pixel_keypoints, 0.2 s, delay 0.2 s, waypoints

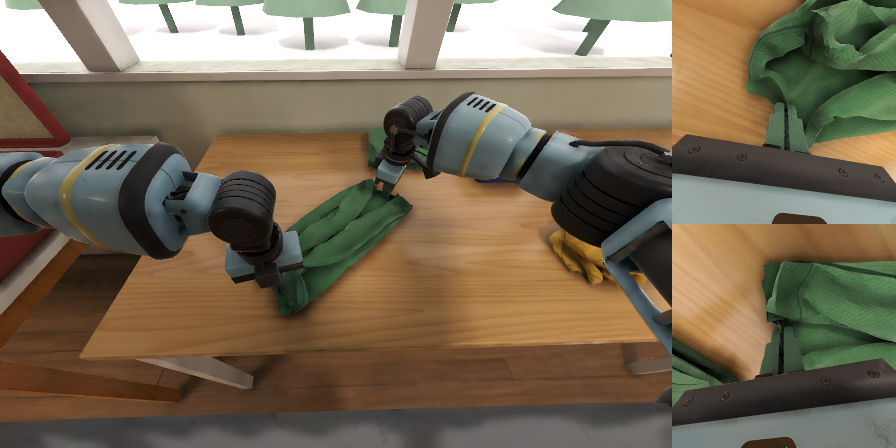R 136 -84 603, -1 55 84, -50 72 -48, 3. L -113 115 436, 0 65 76, 97 -20 17, 2. Base. Head -1 50. Camera 427, 0 -65 -76

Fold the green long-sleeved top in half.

R571405477562458475556467468 L414514551435567536427569544 B500500500
